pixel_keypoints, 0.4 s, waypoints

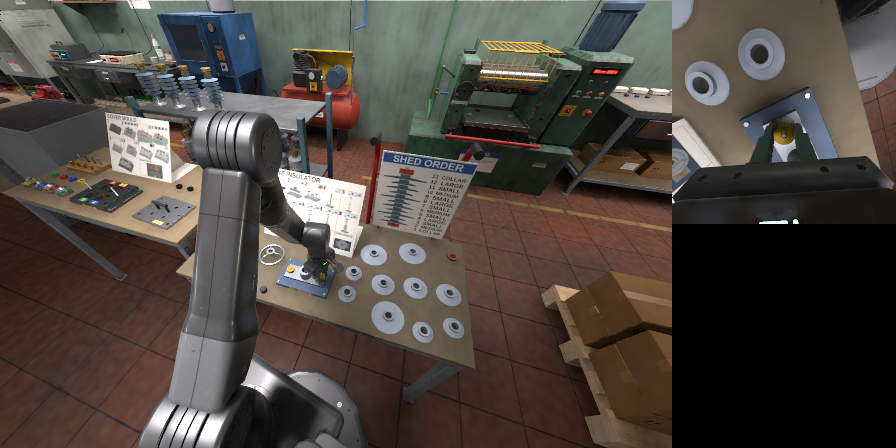R -54 194 826, 0 71 70, -62 55 -56, 27. Base. Head -62 45. Camera 763, 0 -71 -71

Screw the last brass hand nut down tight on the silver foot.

R483546501490576485480575518 B500500500
